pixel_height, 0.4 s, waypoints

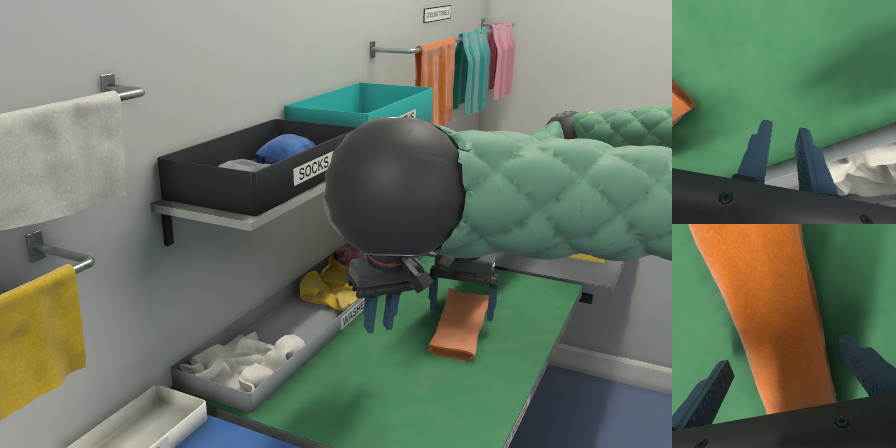R 245 644 1250, 0 100 1, -94 -1 34, 104. L 65 557 1037, -9 98 15, -93 -3 -37, 24. Base. Camera 684, 0 34 94, 100 1 0

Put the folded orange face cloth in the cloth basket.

R460322009500500500500 L378321127
